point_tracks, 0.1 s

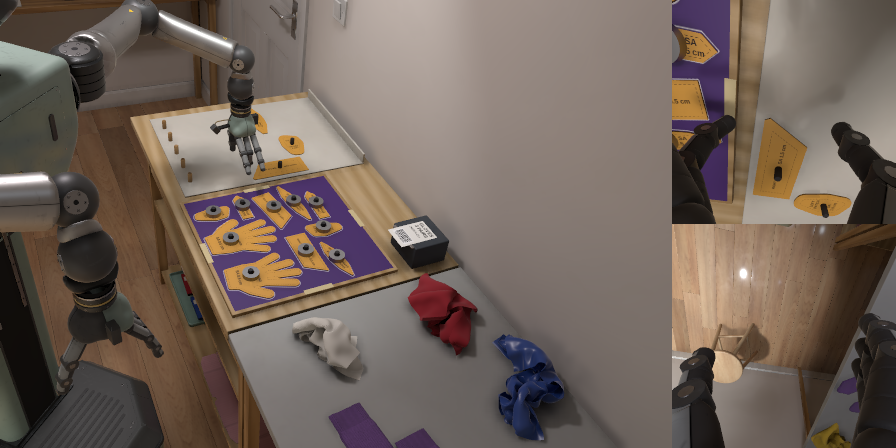R -363 221 1032, -10 77 63, 75 -36 55, 126, tips 0 -75 145, 23 74 147, 0 74 147, -23 74 147. L -289 -207 1955, -10 77 63, -53 -57 62, 89, tips 0 54 145, 23 -102 129, 0 -52 147, -23 -102 130. Base. Camera 1197, 10 -77 -63
0: (97.7, 309.8, 0.957)
1: (62.7, 383.9, 0.992)
2: (149.3, 340.1, 1.073)
3: (0.000, -0.075, 0.145)
4: (0.023, 0.074, 0.147)
5: (0.000, 0.074, 0.147)
6: (-0.023, 0.074, 0.147)
10: (239.8, 119.9, 1.880)
11: (231.7, 145.6, 1.989)
12: (247.5, 163.8, 1.921)
13: (0.000, 0.054, 0.145)
14: (0.023, -0.102, 0.129)
15: (0.000, -0.052, 0.147)
16: (-0.023, -0.102, 0.130)
base: (0.000, 0.000, 0.000)

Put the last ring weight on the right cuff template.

0: (97.8, 310.3, 0.956)
1: (62.8, 384.3, 0.992)
2: (149.4, 340.5, 1.073)
10: (238.1, 117.5, 1.888)
11: (230.1, 143.1, 1.997)
12: (245.9, 161.4, 1.929)
13: (0.000, 0.055, 0.145)
14: (0.023, -0.102, 0.130)
15: (0.000, -0.053, 0.146)
